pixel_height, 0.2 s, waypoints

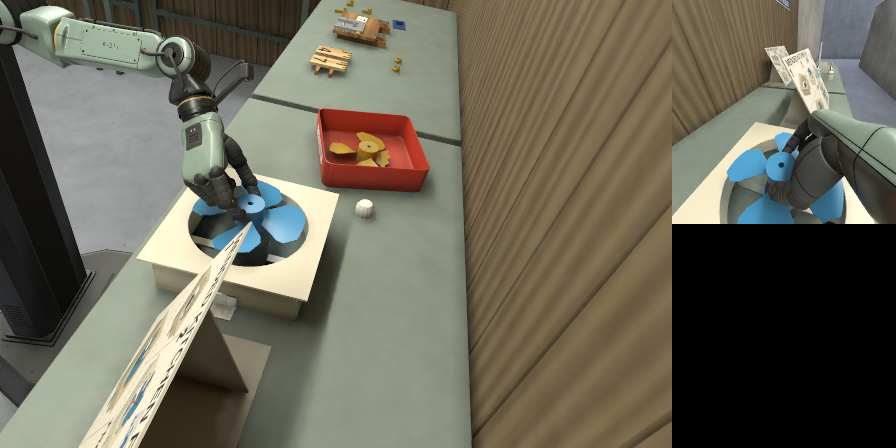R -74 529 610, 59 80 -9, -15 0 -99, 28, tips 18 24 148, 20 88 150, 8 54 75, -13 52 67. Camera 657, 10 67 74, 99 -15 0

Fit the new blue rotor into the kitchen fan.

R247205124500500500485t502528493i504472493m500499501r500500500
